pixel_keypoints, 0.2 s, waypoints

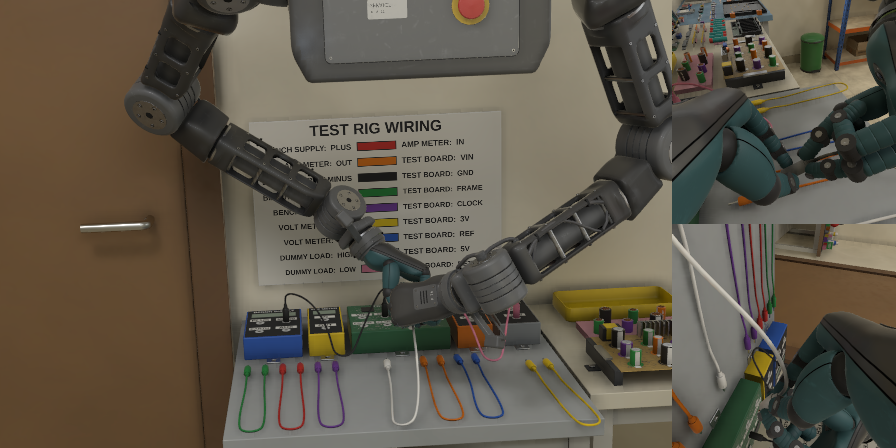R 120 156 1510, 0 29 96, -100 5 -2, 0, tips 15 37 124, 16 54 126, 7 44 70, -10 40 62. L 122 157 1541, 6 95 -29, -100 5 -4, 0, tips 15 -37 124, 16 -58 125, 7 -45 63, -10 -43 56. Base. Camera 610, -4 -97 -23

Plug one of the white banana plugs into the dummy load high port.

R580621500t501508497i501491497m500500497r500500498 L567536500t500498499i500502499m500500500r500500500 B500500500
